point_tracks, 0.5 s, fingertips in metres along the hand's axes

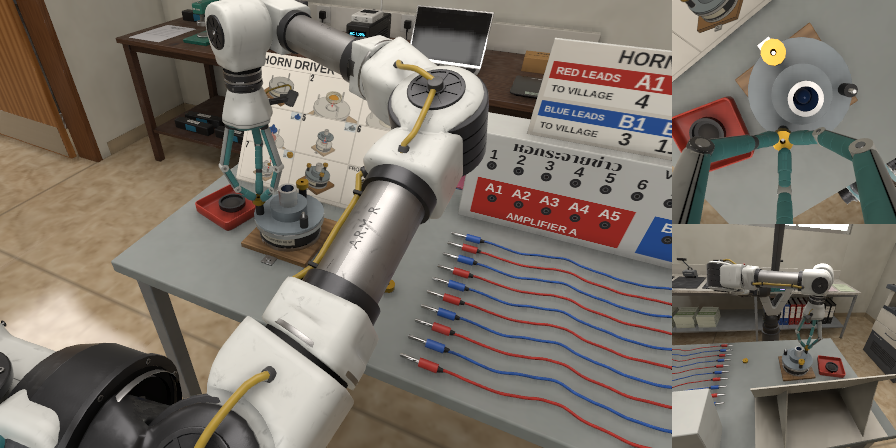R -147 -59 818, 0 79 61, -2 61 -79, 11, tips 0 -13 200, 11 6 200, -9 6 199. Base. Camera 1385, 0 -79 -61
0: (249.5, 133.4, 0.745)
1: (258.2, 187.3, 0.831)
2: (255.5, 196.6, 0.806)
3 thumb: (0.000, -0.013, 0.200)
4 index: (0.011, 0.006, 0.200)
5 middle: (-0.009, 0.006, 0.199)
base: (0.000, 0.000, 0.000)

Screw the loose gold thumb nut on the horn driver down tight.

0: (249.4, 132.7, 0.745)
1: (259.7, 182.0, 0.844)
2: (254.1, 200.7, 0.793)
3 thumb: (0.000, -0.024, 0.200)
4 index: (0.020, 0.012, 0.200)
5 middle: (-0.036, 0.011, 0.201)
